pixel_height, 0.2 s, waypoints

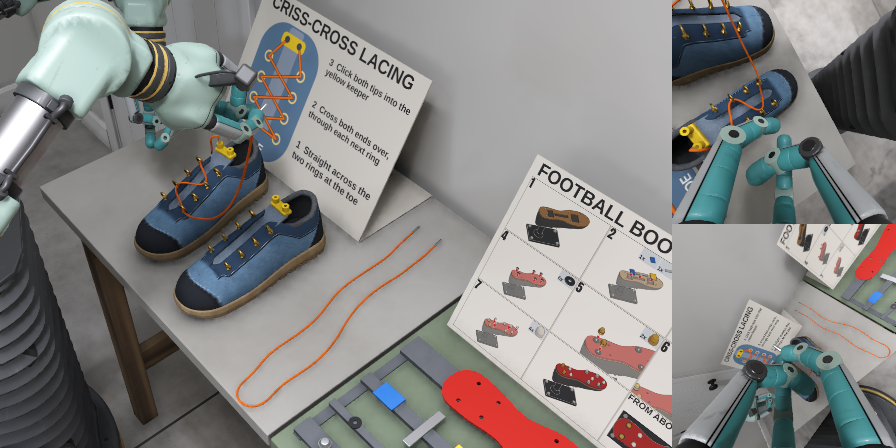R -96 564 766, 56 67 49, -49 75 -45, 7, tips 0 24 113, 6 1 144, -5 1 144. L -303 841 1062, -2 88 -48, -72 -34 -60, 21, tips 0 -28 102, 12 -7 146, -12 -7 146. Base. Camera 1000, 0 70 72, 100 0 0

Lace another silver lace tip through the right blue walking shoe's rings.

R202121433490487511507t500500499i485499492m516497490 L150140159500500500499t500500500i501500500m500500500 B500500500
